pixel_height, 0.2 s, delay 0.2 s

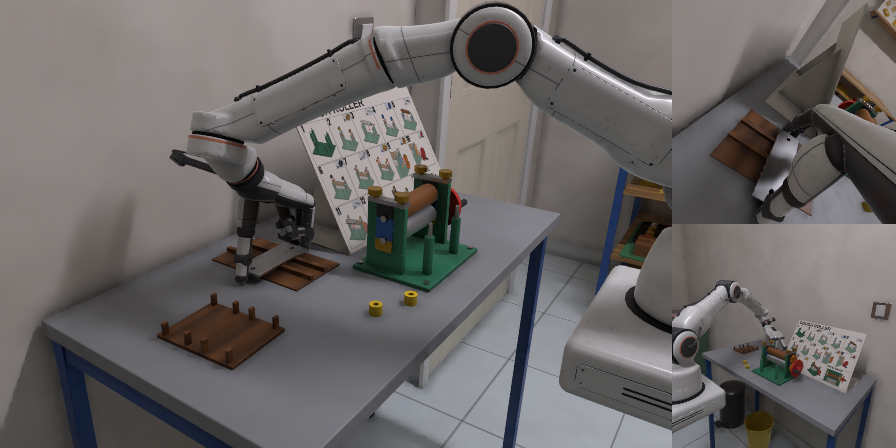R -116 472 999, 1 100 1, 57 -1 82, 136, tips 21 -16 175, 34 149 177, 9 149 178, -14 57 93, -30 55 84. Base. Camera 496, 0 38 93, 100 -1 0

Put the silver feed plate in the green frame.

R272255022500499500487t500508502i500496501m500495500r500500499l500500500 B500500500
